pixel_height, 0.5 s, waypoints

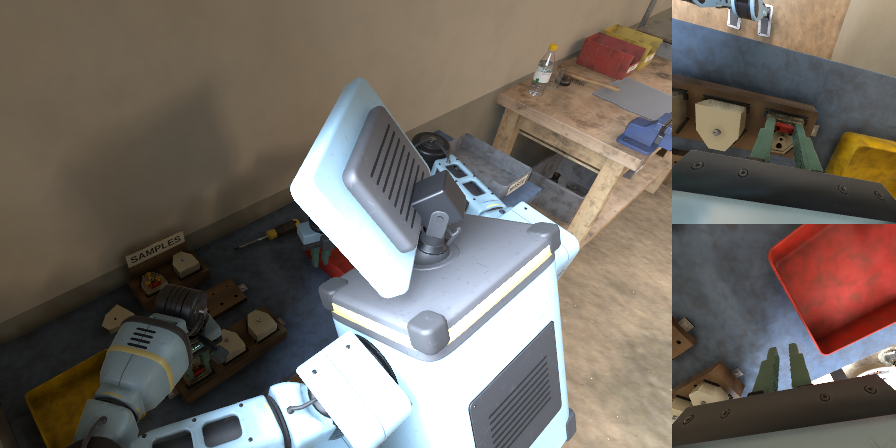R 24 875 805, 0 100 -1, 92 0 40, 15. L -222 909 517, 1 100 -1, -75 0 -67, 25. Base. Camera 973, 5 68 73, 100 -7 0

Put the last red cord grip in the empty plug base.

L196369057500500500475
